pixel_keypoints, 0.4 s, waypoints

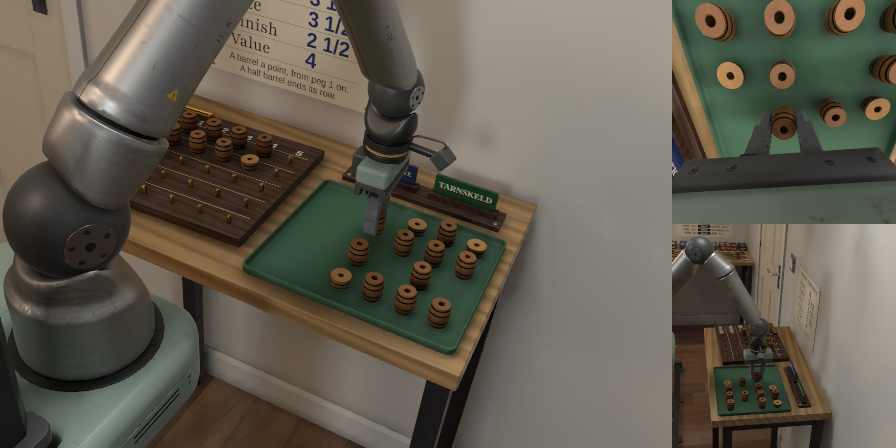R 61 -6 1069, -9 80 59, -40 52 -76, 28. Base. Camera 1526, 9 -80 -59

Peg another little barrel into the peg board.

R522335485516435477511444496 B500500500
